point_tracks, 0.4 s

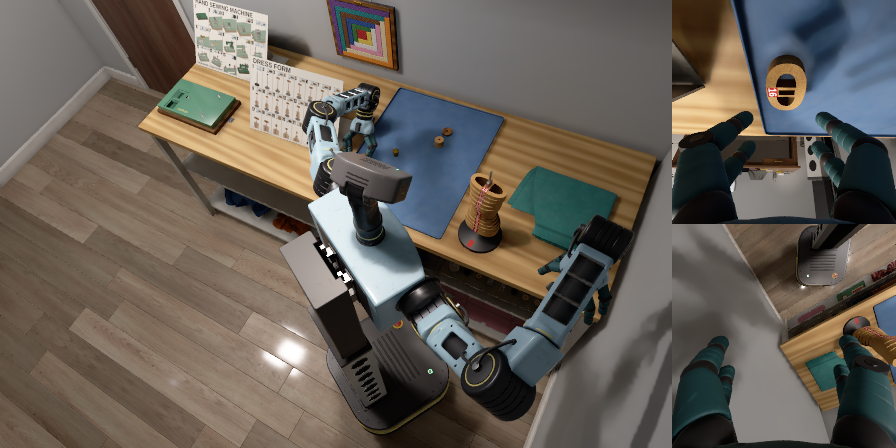R 492 137 1017, 16 50 85, -49 -71 51, 112, tips 19 -66 131, 19 66 131, -19 66 131, -19 -66 131. L 82 -264 1817, -14 88 46, 87 33 -36, 64, tips 19 40 131, 19 -40 131, -19 -40 131, -19 40 131. Base. Camera 1504, -16 -50 -85
0: (587.1, 264.0, 0.915)
1: (595.0, 314.1, 0.983)
2: (548.4, 265.0, 1.050)
3: (0.019, -0.066, 0.131)
4: (0.019, 0.066, 0.131)
5: (-0.019, 0.066, 0.131)
6: (-0.019, -0.066, 0.131)
10: (362.3, 120.7, 1.762)
11: (367.1, 155.2, 1.802)
12: (347.1, 149.0, 1.833)
13: (0.019, 0.040, 0.131)
14: (0.019, -0.040, 0.131)
15: (-0.019, -0.040, 0.131)
16: (-0.019, 0.040, 0.131)
base: (0.000, 0.000, 0.000)

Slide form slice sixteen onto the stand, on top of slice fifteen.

0: (587.2, 264.0, 0.915)
1: (595.1, 314.1, 0.983)
2: (548.4, 265.0, 1.050)
10: (362.9, 125.3, 1.775)
11: (363.4, 158.2, 1.821)
12: (351.2, 154.3, 1.840)
13: (0.019, 0.029, 0.130)
14: (0.019, -0.023, 0.128)
15: (-0.019, -0.024, 0.129)
16: (-0.019, 0.023, 0.129)
